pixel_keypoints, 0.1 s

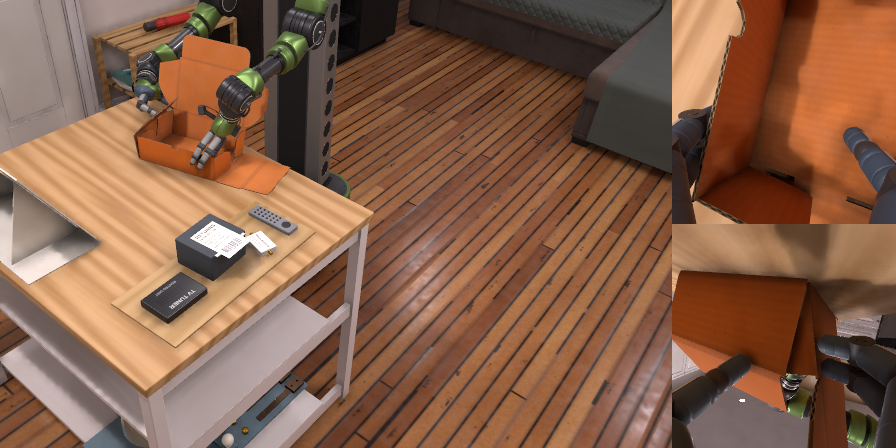R -499 -323 1917, 59 72 -37, 66 -17 73, 55, tips 0 -36 136, 12 35 137, -12 38 139. L -362 -185 1803, -53 76 38, 20 -32 92, 100, tips 0 61 145, 12 -55 147, -12 -57 146. Base. Camera 1051, 6 -78 -63

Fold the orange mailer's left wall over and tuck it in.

R309297489322332489339335490t500505499i500497500m500496499 L391352506378400502362411506t500499501i500500500m500502500 B500500500
